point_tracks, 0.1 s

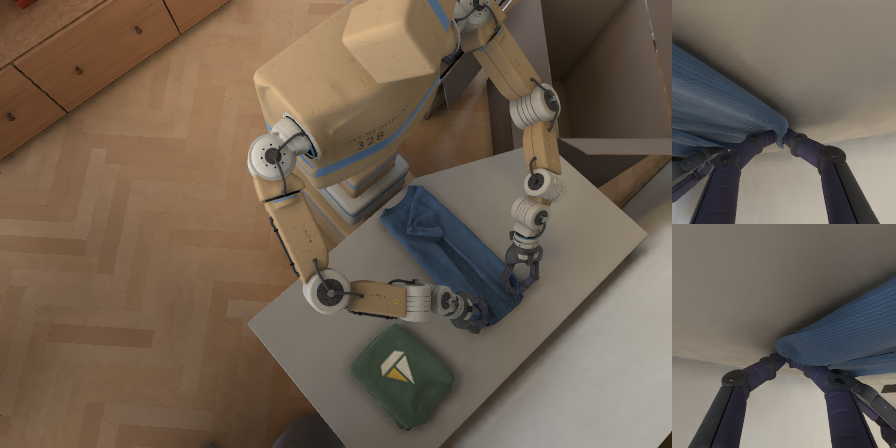R 389 249 1176, 70 33 64, 19 -94 27, 1, tips 0 -5 147, 0 13 147. L 491 175 1197, 9 86 50, 99 -11 1, 1, tips 0 3 146, 0 -14 145. Base. Camera 1941, -2 -28 -96
0: (458.9, 308.0, 1.099)
1: (482.2, 321.4, 1.173)
2: (483.0, 313.3, 1.179)
3: (0.000, -0.005, 0.147)
4: (0.000, 0.013, 0.147)
10: (523.6, 250.8, 1.137)
11: (522.0, 287.7, 1.197)
12: (514.3, 288.5, 1.197)
13: (0.000, 0.003, 0.146)
14: (0.000, -0.014, 0.145)
base: (0.000, 0.000, 0.000)

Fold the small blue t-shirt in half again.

0: (458.6, 308.1, 1.101)
1: (481.6, 321.3, 1.176)
2: (482.4, 313.7, 1.181)
3: (0.000, 0.020, 0.132)
4: (0.000, -0.021, 0.127)
10: (523.2, 250.9, 1.138)
11: (521.4, 287.6, 1.198)
12: (514.1, 288.4, 1.198)
13: (0.000, -0.018, 0.133)
14: (0.000, 0.017, 0.129)
